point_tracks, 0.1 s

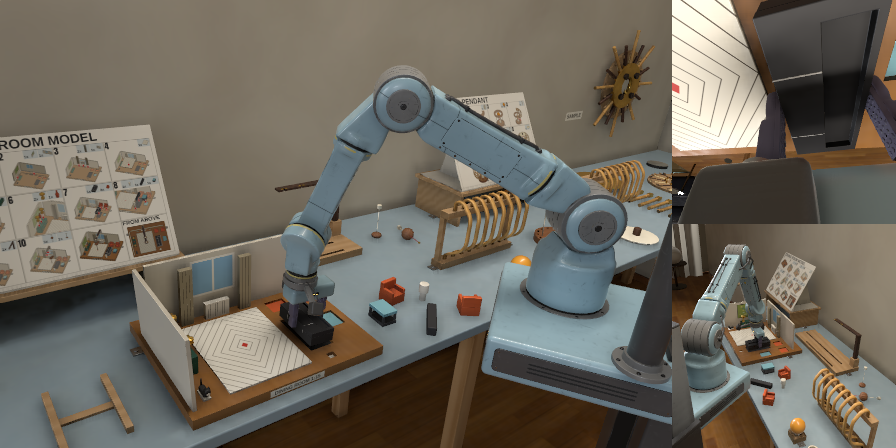R -84 202 1186, -14 91 39, 80 -12 58, 55. Base. Camera 702, 7 -91 -40
0: (301.5, 269.0, 1.140)
1: (279.2, 323.5, 1.164)
2: (309.6, 315.5, 1.208)
base: (0.000, 0.000, 0.000)

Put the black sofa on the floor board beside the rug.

0: (301.4, 269.9, 1.141)
1: (281.2, 323.9, 1.168)
2: (307.7, 316.8, 1.206)
